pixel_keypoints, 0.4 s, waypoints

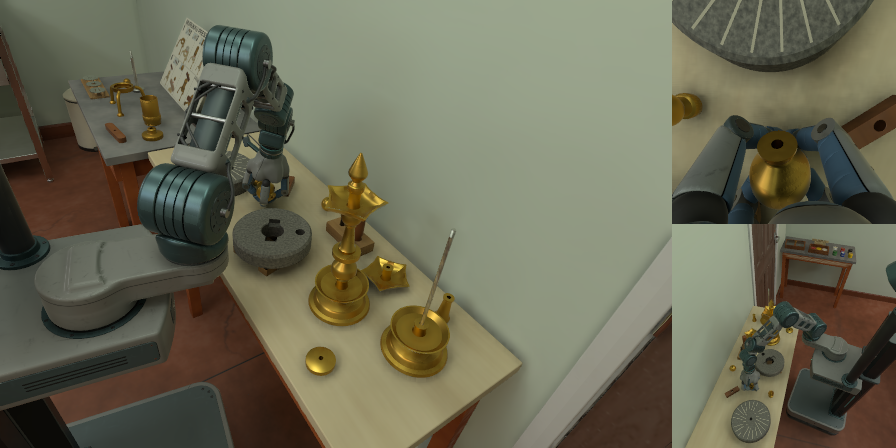R -202 -72 1174, -22 70 68, 97 14 17, 3, tips 0 -11 152, 7 0 152, 0 11 152, -15 0 154. Base. Camera 698, 10 -79 -61

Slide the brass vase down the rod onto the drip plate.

R433410500425460501430461500t500504498i493500496m500494497r502500499
